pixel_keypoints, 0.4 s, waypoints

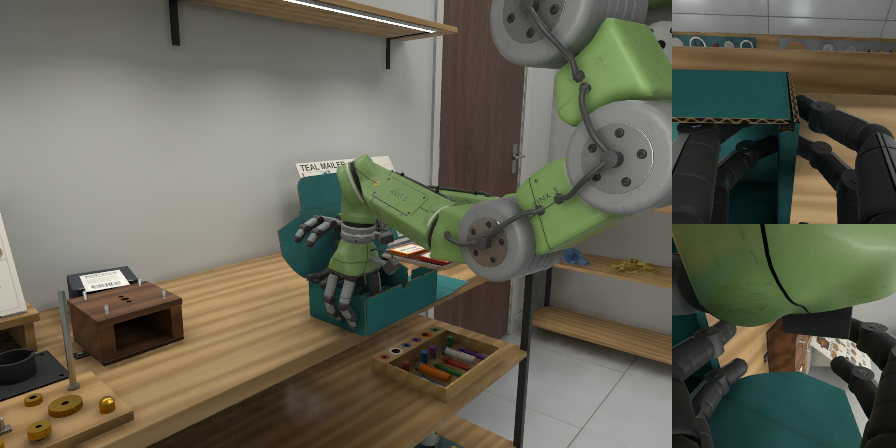R -42 70 909, -71 47 -52, -24 -86 -45, 77, tips 18 -45 147, 18 48 147, -18 48 147, -18 -40 147. L 29 170 893, -6 96 26, -70 15 -70, 8, tips 18 12 145, 18 -12 145, -18 -11 143, -18 12 144. Base. Camera 377, -1 -98 -20

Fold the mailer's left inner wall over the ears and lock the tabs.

R537482523502554522491494527t500501500i500495500m500495500r500500500 L517545506507642502519634507t500500500i500500500m500500500r500499500 B500500500
